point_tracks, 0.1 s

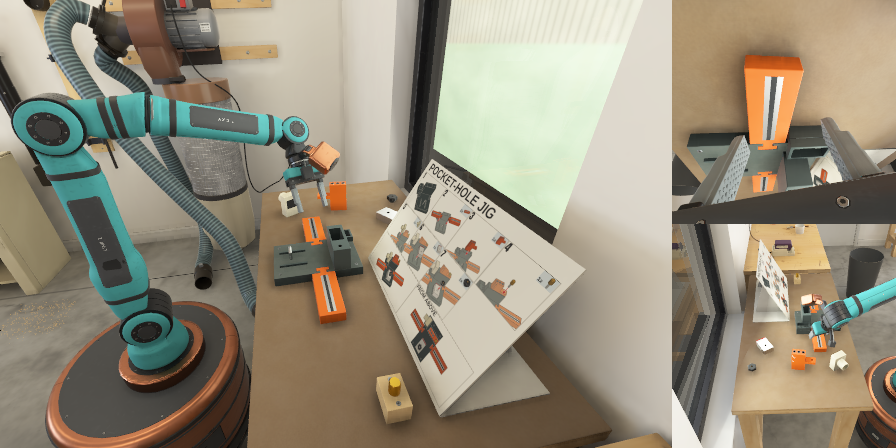R -71 -55 954, 27 96 4, 88 -27 40, 70. Camera 512, -4 -86 -50
0: (300.5, 166.3, 0.948)
1: (297.8, 208.4, 0.936)
2: (324.8, 201.1, 0.972)

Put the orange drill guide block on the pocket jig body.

0: (297.8, 158.2, 0.950)
1: (300.9, 200.1, 0.937)
2: (324.1, 190.8, 0.988)
